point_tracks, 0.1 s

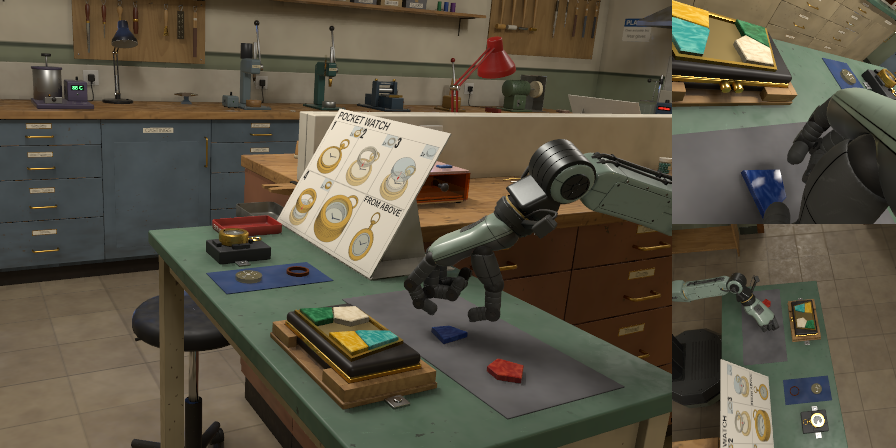R 171 139 990, -6 97 25, -95 -13 30, 26, tips 22 25 129, 22 88 130, 8 53 89, -13 48 80. Base. Camera 404, 6 -97 -26
0: (459.6, 238.7, 0.961)
1: (466.8, 319.9, 0.983)
2: (435.4, 314.4, 0.997)
3: (0.022, 0.025, 0.129)
4: (0.022, 0.088, 0.130)
5: (0.008, 0.053, 0.089)
6: (-0.013, 0.048, 0.080)
base: (0.000, 0.000, 0.000)

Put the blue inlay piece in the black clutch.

0: (459.6, 240.3, 0.961)
1: (465.3, 322.8, 0.978)
2: (436.6, 314.1, 1.004)
3: (0.022, 0.024, 0.129)
4: (0.022, 0.087, 0.130)
